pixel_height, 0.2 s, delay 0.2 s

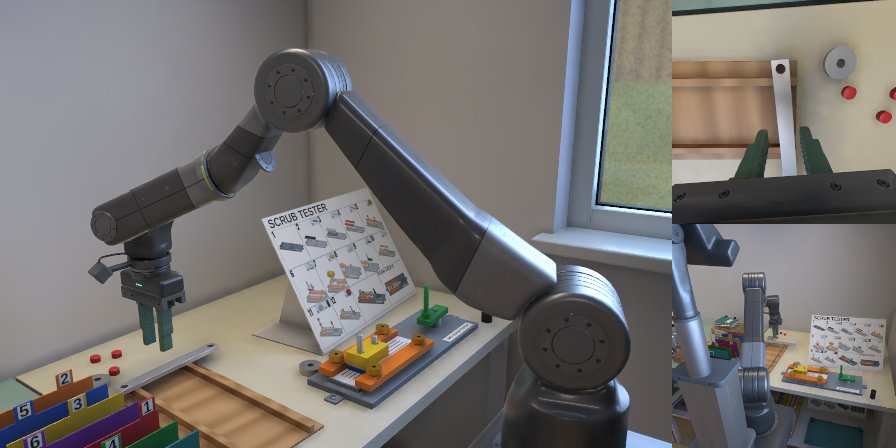R -309 427 933, 1 100 0, -81 0 59, 34. Base. Camera 508, 0 24 97, 100 1 0

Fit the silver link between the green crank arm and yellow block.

R154340080500500501500 B500500500
